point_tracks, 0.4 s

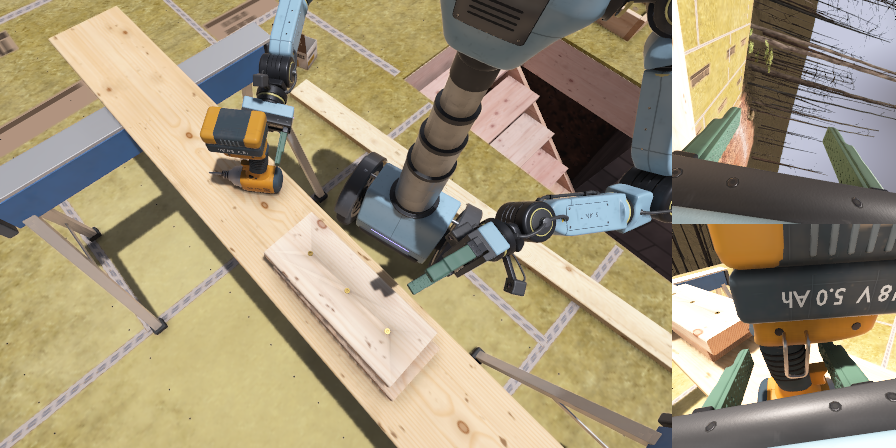R -169 -150 774, -16 97 -15, -97 -18 -13, 70. L 139 87 545, -87 44 -23, 6 -36 -93, 90. Camera 1586, 2 -40 -92
0: (268.9, 105.1, 0.793)
1: (278.7, 159.3, 0.780)
2: (238.0, 150.8, 0.768)
10: (483.3, 244.0, 0.572)
11: (435.6, 270.5, 0.494)
12: (414.3, 285.8, 0.596)

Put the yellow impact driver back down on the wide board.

0: (275.6, 85.3, 0.819)
1: (291.5, 138.7, 0.807)
2: (239.0, 127.2, 0.792)
10: (483.5, 243.8, 0.572)
11: (435.7, 270.3, 0.493)
12: (414.4, 285.7, 0.596)
